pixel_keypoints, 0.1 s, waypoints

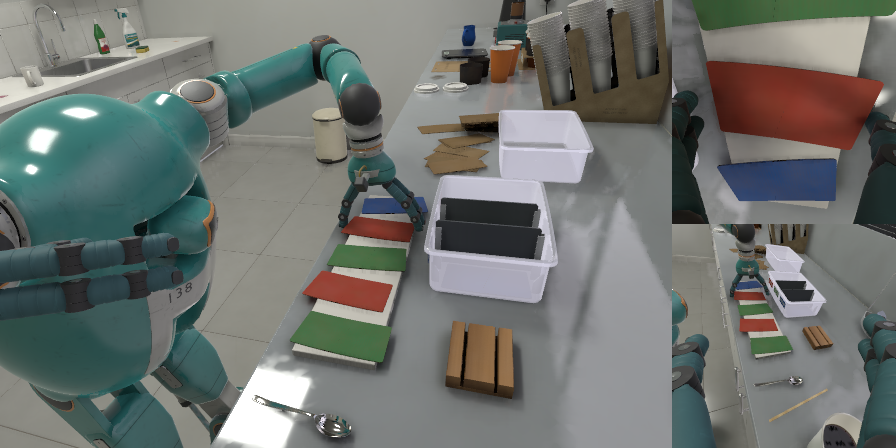R -176 24 355, 66 -15 74, 75 3 -66, 126, tips 0 -75 146, 12 74 147, -12 74 147. L 87 -4 889, 20 86 46, -92 0 40, 126, tips 0 79 143, 12 -78 144, -12 -78 144. Base. Camera 482, -8 -86 -51

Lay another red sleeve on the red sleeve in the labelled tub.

R106607502 L536413498511497499582498500t500500500i500500500m500500500 B499500500
